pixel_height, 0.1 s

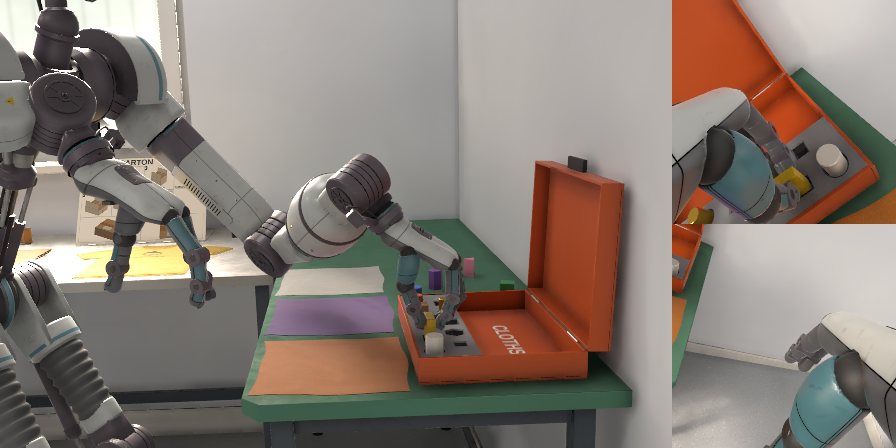R -242 238 914, 0 100 0, 91 0 -41, 119, tips 21 -14 152, 30 130 154, 6 130 155. L 144 377 1166, 0 100 1, -99 0 11, 9, tips 22 -41 153, 29 -72 154, 5 -70 154. Camera 461, -1 18 98, 100 4 0

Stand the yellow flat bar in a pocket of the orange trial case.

R156284223t500500500i500500500 L430320078500500500491t501491497i501505498m501503499
